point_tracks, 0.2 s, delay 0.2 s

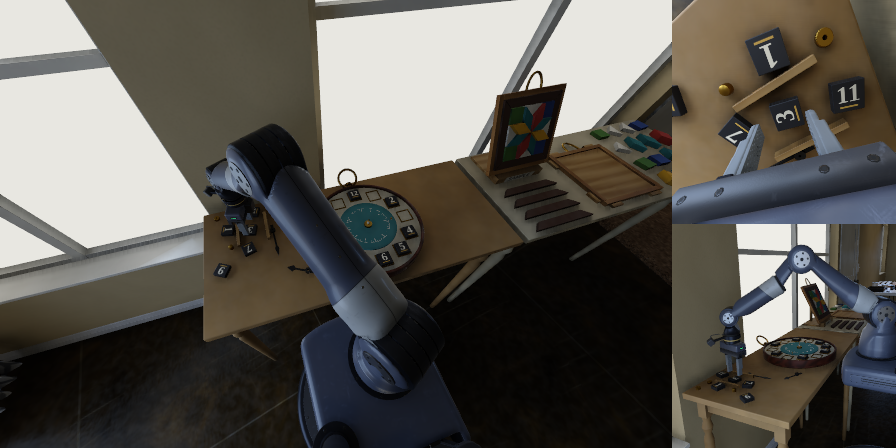R -300 1 843, -1 59 81, -4 -81 59, 54. Base. Camera 734, 0 -58 -81
0: (234.9, 199.5, 0.746)
1: (244.3, 232.2, 0.821)
2: (248.1, 214.6, 0.865)
base: (0.000, 0.000, 0.000)

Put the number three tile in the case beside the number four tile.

0: (238.0, 203.1, 0.767)
1: (246.9, 234.6, 0.842)
2: (250.4, 217.3, 0.886)
